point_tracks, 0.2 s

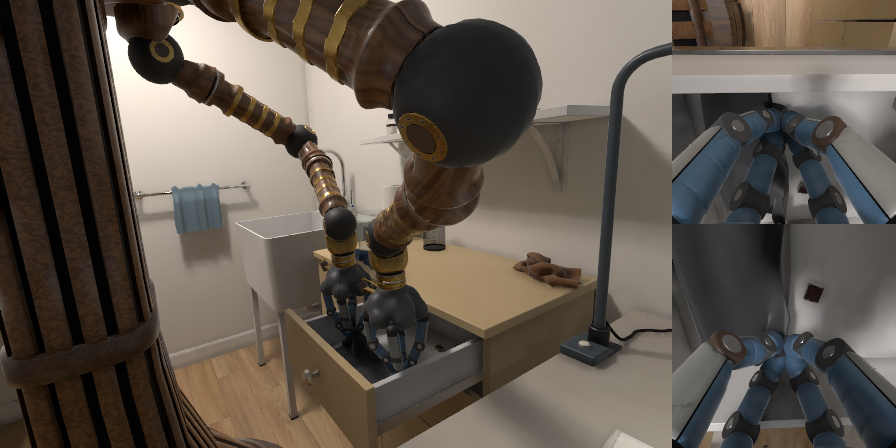R 137 298 718, 13 97 18, 96 -8 -28, 5, tips 0 -14 180, 11 2 181, 0 11 182, -10 2 179. L 39 272 885, 11 97 24, 26 -26 93, 0, tips 0 9 181, 12 -1 181, 2 -10 184, -12 1 182. Base. Camera 494, -7 -98 -18
0: (393.5, 311.0, 0.696)
1: (393.3, 363.1, 0.722)
2: (405.4, 363.5, 0.715)
3: (0.000, -0.014, 0.180)
4: (0.011, 0.002, 0.181)
5: (0.000, 0.011, 0.182)
6: (-0.010, 0.002, 0.179)
10: (345.4, 284.8, 0.856)
11: (350.8, 325.1, 0.894)
12: (349.1, 329.2, 0.875)
13: (0.000, 0.009, 0.181)
14: (0.012, -0.001, 0.181)
15: (0.002, -0.010, 0.184)
16: (-0.012, 0.001, 0.182)
base: (0.000, 0.000, 0.000)

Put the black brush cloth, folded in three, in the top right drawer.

0: (393.4, 313.1, 0.697)
1: (394.8, 365.0, 0.722)
2: (404.3, 365.3, 0.716)
3: (0.000, 0.002, 0.171)
4: (-0.012, 0.000, 0.166)
5: (0.000, -0.014, 0.167)
6: (0.009, 0.000, 0.167)
10: (345.8, 286.6, 0.856)
11: (351.3, 326.5, 0.894)
12: (349.7, 330.8, 0.876)
13: (0.000, -0.009, 0.170)
14: (-0.012, 0.000, 0.167)
15: (0.000, 0.018, 0.168)
16: (0.013, 0.000, 0.166)
